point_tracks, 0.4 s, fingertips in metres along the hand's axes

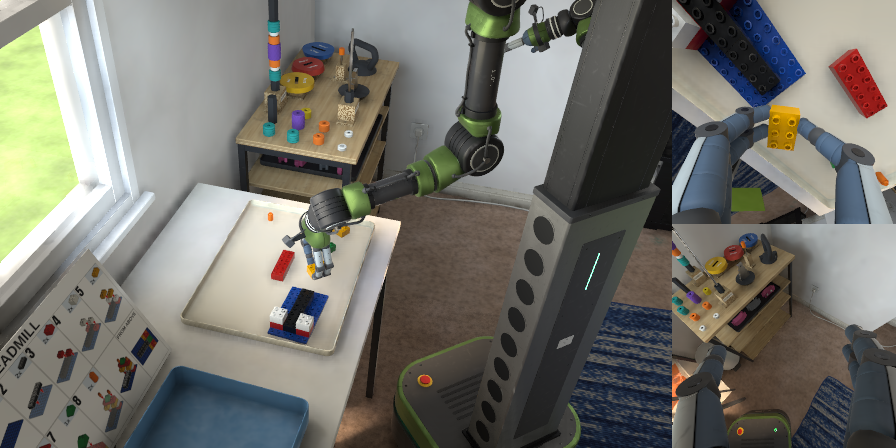R 523 -510 1931, -35 12 93, 89 -26 37, 126, tips 0 -75 146, 12 74 147, -12 74 147. L -51 105 1598, -3 79 62, -47 -55 69, 25, tips 0 21 144, 12 -21 146, -12 -22 146. Base. Camera 1166, 4 -77 -63
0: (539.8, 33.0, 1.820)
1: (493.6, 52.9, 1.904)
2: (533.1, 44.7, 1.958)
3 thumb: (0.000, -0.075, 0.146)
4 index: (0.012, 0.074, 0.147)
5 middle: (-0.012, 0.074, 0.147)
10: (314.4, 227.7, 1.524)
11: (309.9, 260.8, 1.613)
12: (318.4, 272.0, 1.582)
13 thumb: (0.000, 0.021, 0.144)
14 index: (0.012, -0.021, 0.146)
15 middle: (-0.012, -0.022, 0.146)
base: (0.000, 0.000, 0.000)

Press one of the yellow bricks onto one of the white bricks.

0: (539.8, 33.0, 1.820)
1: (493.6, 52.9, 1.905)
2: (533.1, 44.7, 1.958)
10: (307.6, 247.2, 1.446)
11: (302.7, 284.3, 1.527)
12: (313.6, 289.4, 1.514)
13 thumb: (0.000, -0.003, 0.133)
14 index: (0.012, 0.000, 0.139)
15 middle: (-0.012, -0.002, 0.139)
